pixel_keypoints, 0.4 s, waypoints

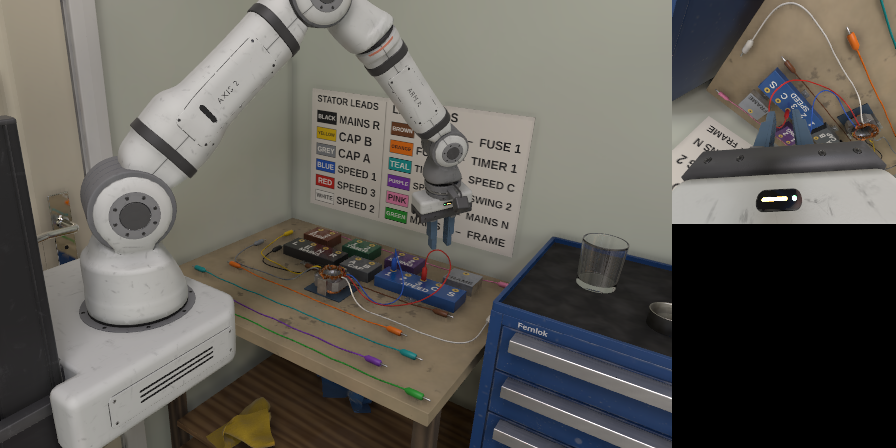R 216 34 1131, 7 81 58, -95 23 -22, 23. Base. Camera 602, 3 -93 -36

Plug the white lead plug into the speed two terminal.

R625490470632554477612554491 B500500500
